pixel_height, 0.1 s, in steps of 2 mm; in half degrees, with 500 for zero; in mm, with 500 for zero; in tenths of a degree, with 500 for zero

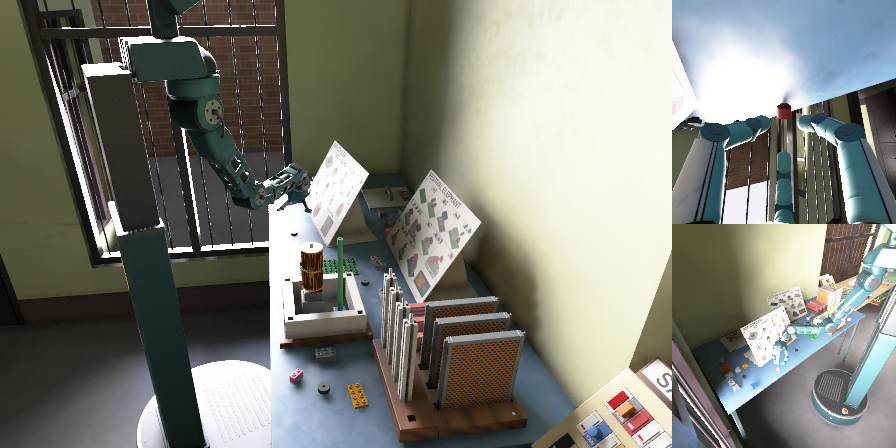R -220 753 1722, -56 64 52, -82 -39 -41, 46, tips 0 -27 152, 24 14 153, -34 20 153. Base. Camera 1565, 0 44 90, 100 1 0

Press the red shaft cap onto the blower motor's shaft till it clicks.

R282201406500500500495t500500500i500500500m505497500
